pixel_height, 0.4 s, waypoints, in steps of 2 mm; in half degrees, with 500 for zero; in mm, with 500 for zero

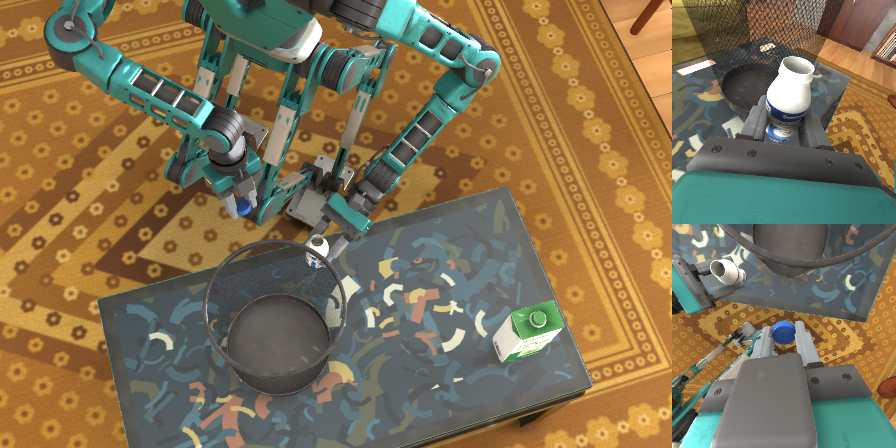R -131 1478 663, 9 97 -23, -80 -6 -60, 32. L 14 1639 628, -63 32 -70, -74 0 67, 42. Camera 2181, 3 92 39, 100 -3 0

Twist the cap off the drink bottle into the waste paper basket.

R245226374478504487468 L383295267500446500490
